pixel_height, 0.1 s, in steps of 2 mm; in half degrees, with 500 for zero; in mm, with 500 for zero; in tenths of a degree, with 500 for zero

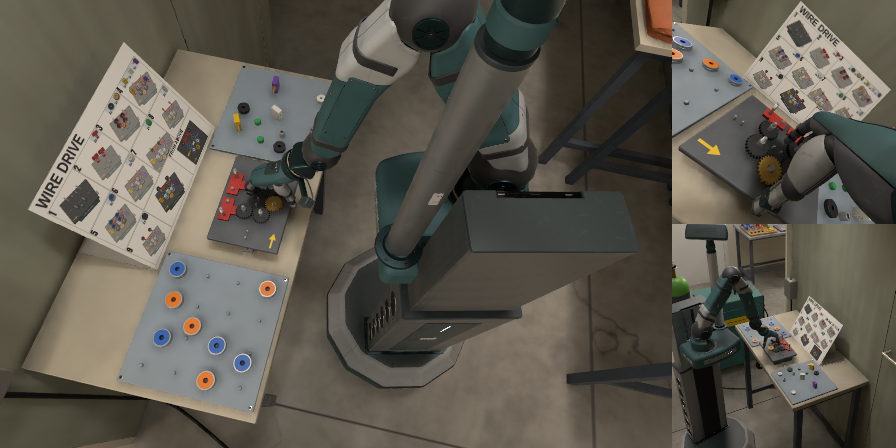R -108 878 439, -1 100 -6, -97 1 24, 60, tips 15 -6 124, 15 96 126, 6 43 74. Base. Camera 1827, 4 92 39, 100 -5 0

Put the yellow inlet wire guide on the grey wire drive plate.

R266183485508495500485t500512500i500489500m500500500
